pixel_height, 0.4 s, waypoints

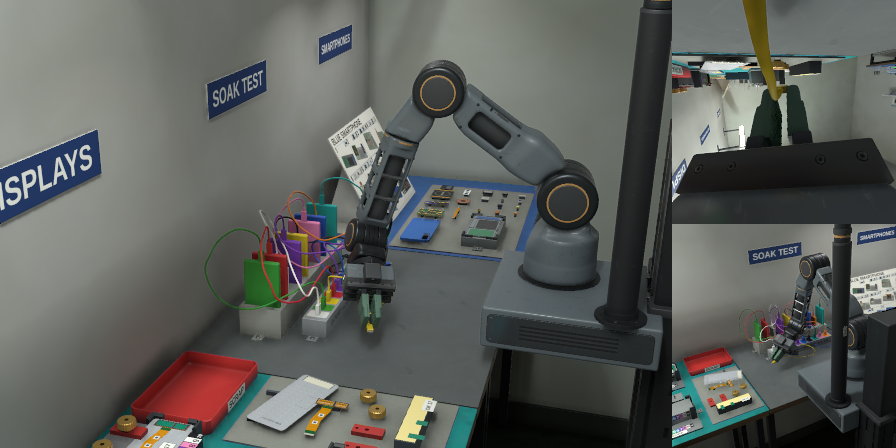R 66 728 1507, 3 54 -84, 99 12 11, 10. Base. Camera 802, 0 34 94, 100 0 0

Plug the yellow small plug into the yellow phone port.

R368266162507457541490 B499500500
